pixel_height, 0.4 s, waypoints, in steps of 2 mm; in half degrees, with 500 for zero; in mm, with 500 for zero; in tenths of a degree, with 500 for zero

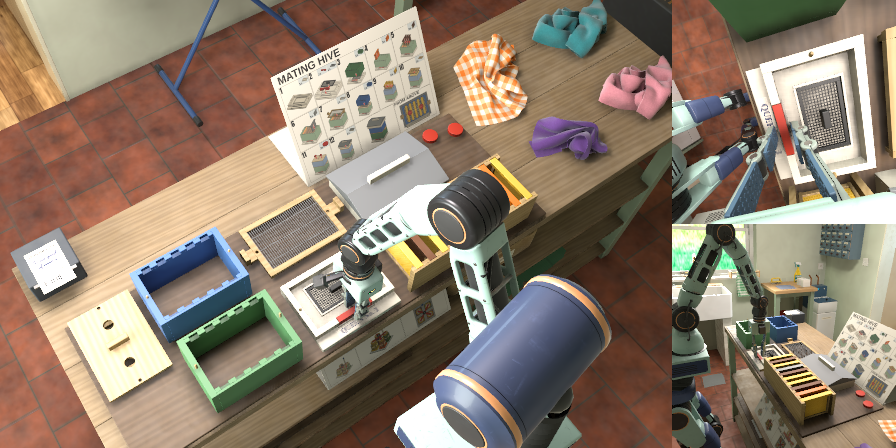R 67 1485 681, 0 100 -1, -57 1 82, 26. Base. Camera 2403, 1 86 51, 100 -2 0

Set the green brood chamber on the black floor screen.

R355297479500512500500 B500500500
